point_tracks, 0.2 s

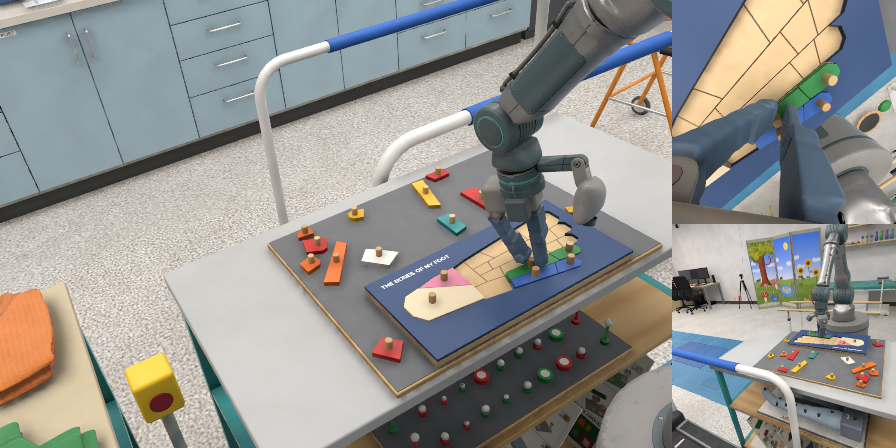R 331 56 1002, 32 83 45, 81 0 -58, 10. Base. Camera 1508, -11 -81 -58
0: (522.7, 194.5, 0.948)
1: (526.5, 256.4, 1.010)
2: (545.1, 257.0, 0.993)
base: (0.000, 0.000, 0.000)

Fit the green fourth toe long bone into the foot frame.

0: (522.9, 195.2, 0.948)
1: (527.5, 256.8, 1.010)
2: (544.6, 257.4, 0.994)
